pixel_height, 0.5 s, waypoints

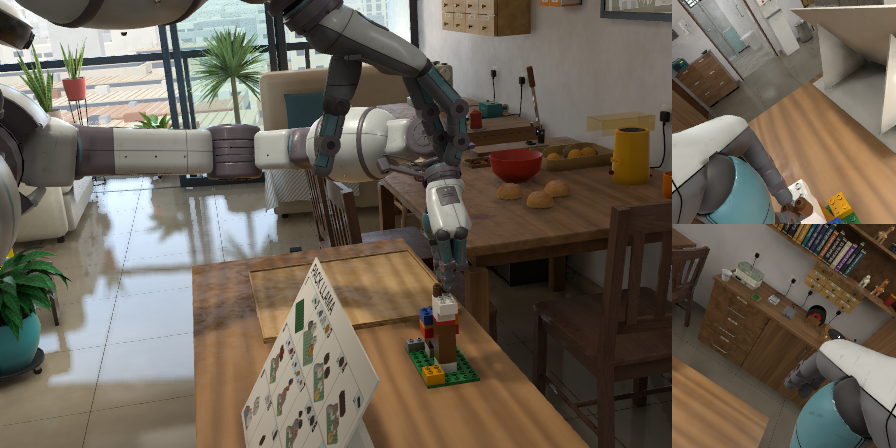R 42 185 828, 0 100 0, 98 0 21, 119, tips 21 -14 152, 30 130 154, 6 130 155. L 156 503 1237, 0 100 1, -17 -1 99, 2, tips 22 -41 153, 24 -72 155, 9 -56 78. Base. Camera 684, -2 30 95, 100 7 0

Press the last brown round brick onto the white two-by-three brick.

R384152500500500500500 L445282171499500500499t501489497i502513496m500500500 B500500500
